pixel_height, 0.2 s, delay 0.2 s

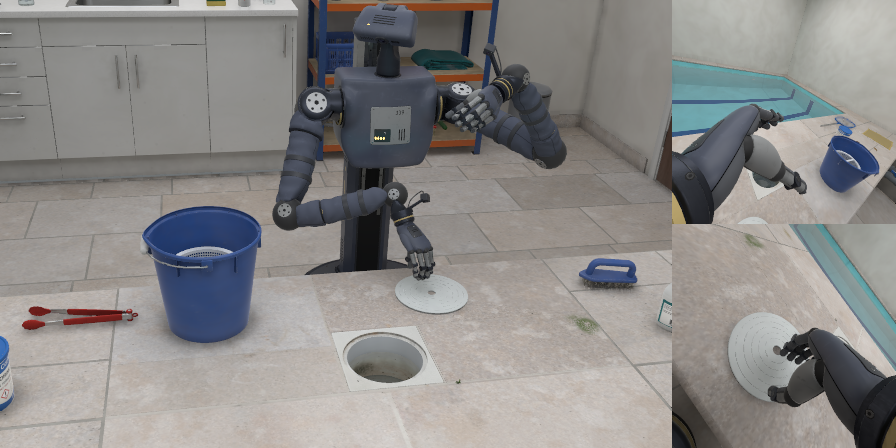R 269 1086 1865, 0 100 -1, 59 -1 -81, 52, tips 15 13 125, 21 80 126, 4 80 125, -13 81 121, -28 83 109. L 311 608 1797, -84 53 -14, -1 24 97, 96, tips 15 12 123, 21 -106 124, 4 -106 125, -13 -107 122, -28 -104 102. Camera 1140, 2 45 89, 100 -3 0

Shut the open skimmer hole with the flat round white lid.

R418269048501500500501t499498500i499504500m500495498r500500500 L453116531
